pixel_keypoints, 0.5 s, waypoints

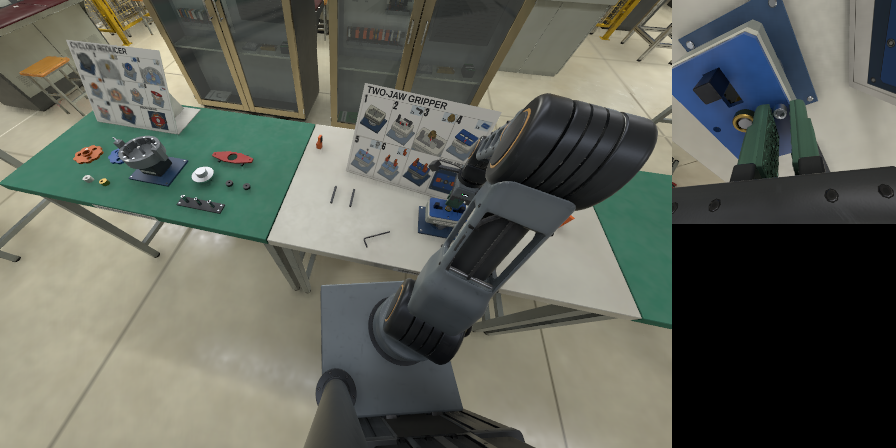R 367 -72 698, 1 50 87, 42 -79 45, 14. Base. Camera 661, 0 -51 -86

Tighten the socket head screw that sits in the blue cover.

R635420507618466505612454507 B500500500
